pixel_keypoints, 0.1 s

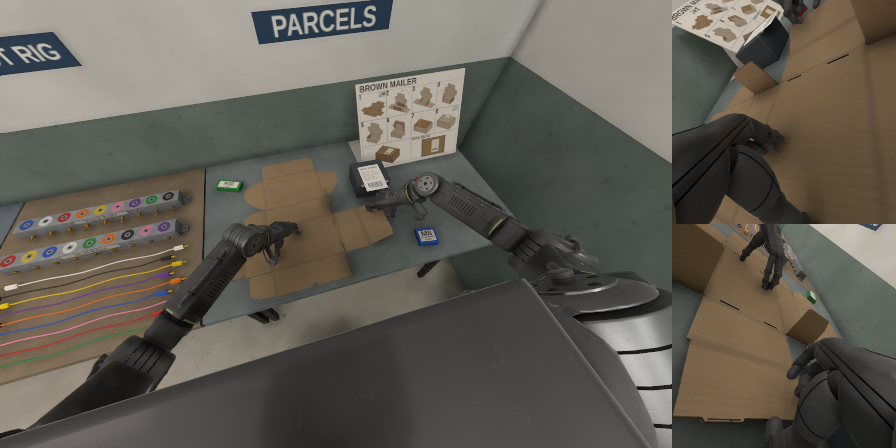R 143 -33 759, -12 49 86, -96 -27 3, 27, tips 12 11 91, 14 65 91, 5 36 62, -8 34 55, -18 32 50. L -155 62 724, 1 50 87, -56 72 -40, 81, tips 12 10 103, 18 -89 104, 3 -89 105, -11 -90 102, -24 -88 86. Base. Head -16 58. Camera 662, 0 -52 -85

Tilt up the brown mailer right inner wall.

R551451495545486496534481496t504504498i500501500m500500500r500500501l500500500 L444502512442545511460514507t500496500m502500501 B500500500
